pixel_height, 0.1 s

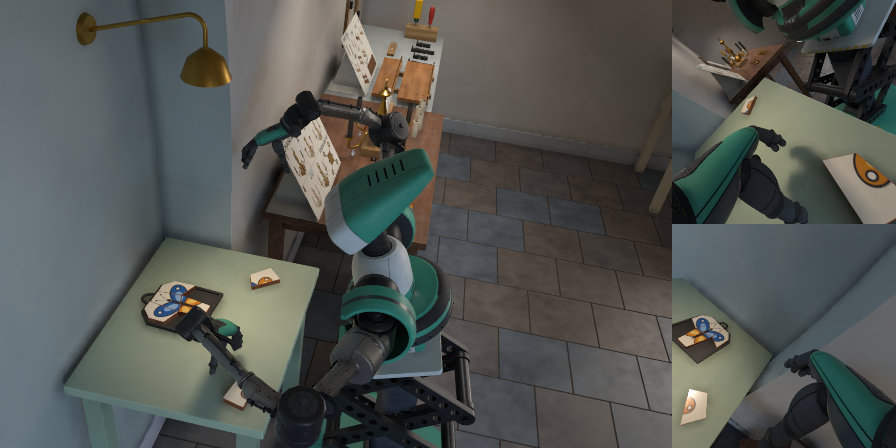R -101 963 1568, 1 100 0, -100 1 9, 96, tips 15 -12 123, 21 106 124, 4 106 125, -13 107 122, -28 104 102. L -156 1245 1115, -1 100 0, -44 0 -90, 88, tips 15 5 124, 23 -99 126, 6 -98 125, -10 -40 66, -22 -39 60. Base. Camera 1294, 6 59 81, 100 -10 0

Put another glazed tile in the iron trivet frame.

R265166331500500500500 L233372041500507499499t500500500i500500500m500500500r500500500l500500500 B500500500
